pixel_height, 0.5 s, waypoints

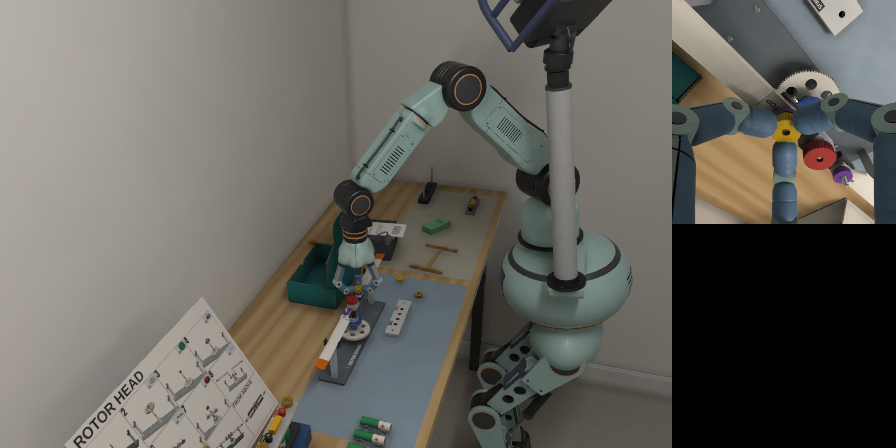R 4 917 1320, 0 100 0, -4 0 -100, 15, tips 0 -14 131, 15 7 132, -13 8 132. Base. Camera 1040, -3 48 88, 100 6 0

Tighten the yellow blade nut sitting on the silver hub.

R357289123500637500485t500511492i481492485m516488486
